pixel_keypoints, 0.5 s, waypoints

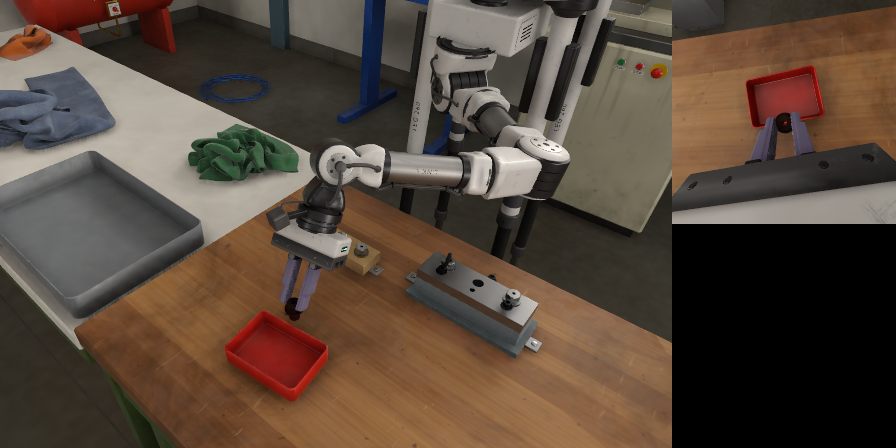R -65 117 771, -28 94 21, -85 -35 40, 21. Base. Camera 679, 2 -78 -63

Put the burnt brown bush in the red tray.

R465558509450665514440657503 B500500500
